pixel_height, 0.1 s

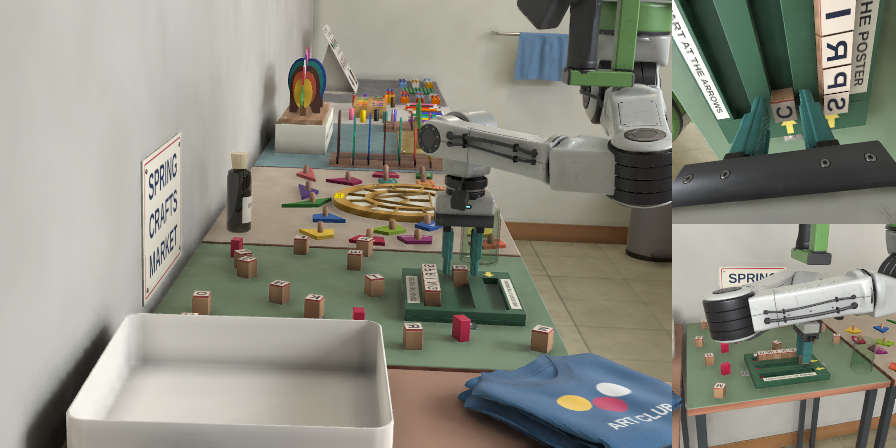R 223 466 1648, 0 100 0, -100 0 4, 35. Base. Camera 508, 1 24 97, 100 -3 0

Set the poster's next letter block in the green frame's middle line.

R459253063500500500500 B500500500
